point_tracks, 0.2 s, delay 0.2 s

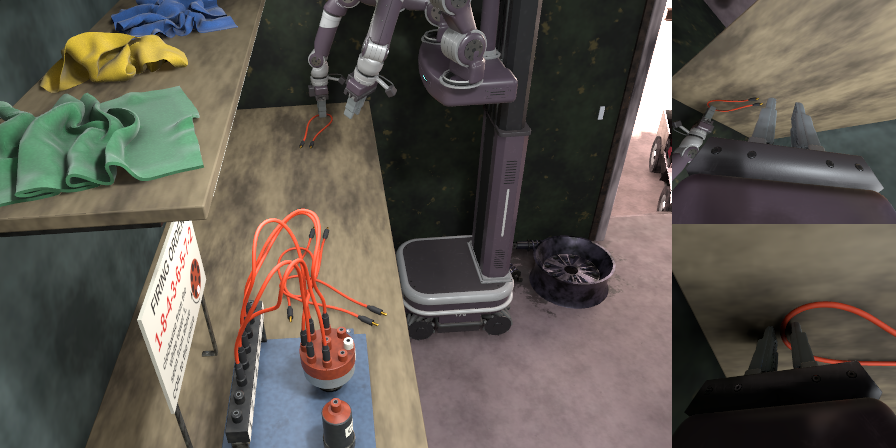R -55 -444 2330, 5 81 58, 15 57 -81, 22. L 50 -341 1768, -26 62 74, -62 48 -62, 24. Base. Camera 1831, -6 -81 -58
0: (319.0, 83.0, 2.261)
1: (320.4, 109.4, 2.348)
2: (321.8, 113.9, 2.313)
10: (363.1, 78.5, 1.679)
11: (347.0, 112.9, 1.754)
12: (355.8, 107.6, 1.782)
base: (0.000, 0.000, 0.000)

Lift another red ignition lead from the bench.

0: (319.1, 83.2, 2.261)
1: (320.8, 110.6, 2.340)
2: (321.5, 112.9, 2.322)
10: (363.0, 78.6, 1.679)
11: (346.9, 113.0, 1.755)
12: (355.7, 107.6, 1.782)
